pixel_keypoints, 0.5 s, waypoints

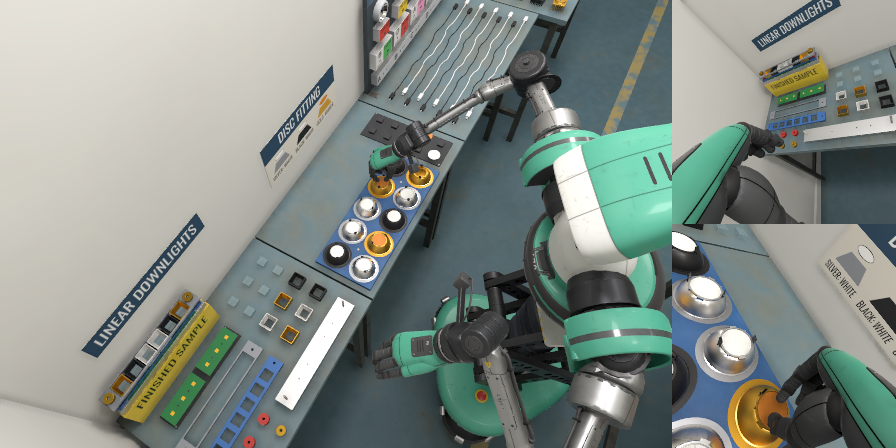R 148 -147 1526, 7 49 87, -100 3 7, 5, tips 15 32 124, 16 59 125, 7 44 73, -10 40 65, -21 39 59. L 143 257 917, 7 49 87, 100 -2 -7, 96, tips 15 12 123, 21 -106 124, 4 -106 125, -13 -107 122, -28 -104 102. Base. Camera 1318, -7 -49 -87

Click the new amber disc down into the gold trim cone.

R544402509546435508542435508t500501500i500502500m500500502r500500500l500500500 L576669500601695500542694500 B500500500
